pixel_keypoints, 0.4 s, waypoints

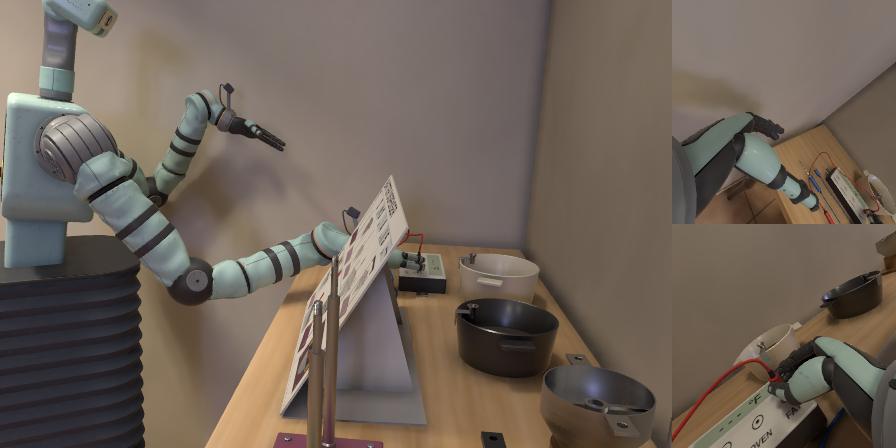R 172 76 1320, 76 14 63, 59 24 -77, 8, tips 13 29 104, 17 50 106, 4 50 105. L -169 -219 1617, 74 46 -49, -47 -18 -87, 81, tips 13 10 103, 18 -89 104, 3 -89 105. Base. Camera 438, 4 -97 -23

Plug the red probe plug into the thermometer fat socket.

R539548503576554501582559505t505532483i499476488m500489495 L404347500 B500500500
